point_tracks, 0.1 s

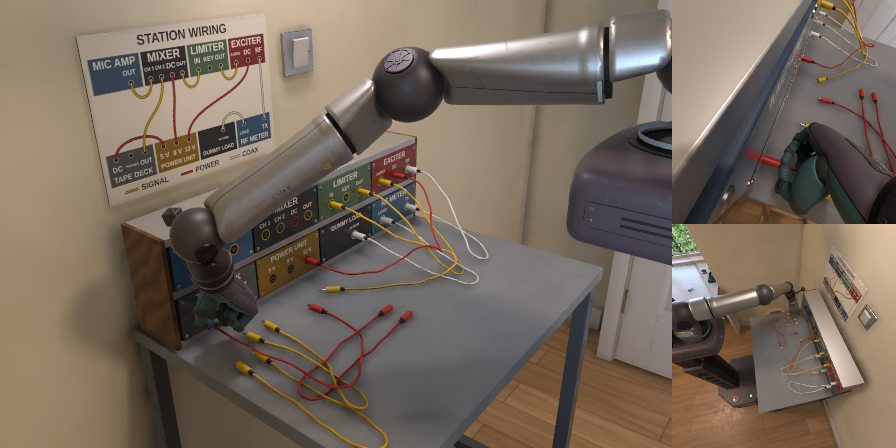R -205 175 1000, -41 82 40, 68 -2 74, 0, tips 17 38 107, 19 53 109, 7 46 63, -10 43 55, -22 42 50. Base. Camera 594, -3 -91 -41
0: (236.0, 271.3, 0.952)
1: (205.9, 329.5, 0.992)
2: (216.0, 327.7, 1.007)
3: (0.017, 0.038, 0.107)
4: (0.019, 0.053, 0.109)
5: (0.007, 0.046, 0.063)
6: (-0.010, 0.043, 0.055)
7: (-0.022, 0.042, 0.050)
base: (0.000, 0.000, 0.000)

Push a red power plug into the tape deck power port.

0: (235.3, 271.4, 0.953)
1: (205.0, 329.2, 0.993)
2: (215.0, 327.4, 1.008)
3: (0.018, 0.039, 0.104)
4: (0.019, 0.055, 0.106)
5: (0.007, 0.044, 0.069)
6: (-0.010, 0.042, 0.061)
7: (-0.021, 0.040, 0.055)
base: (0.001, 0.000, -0.001)
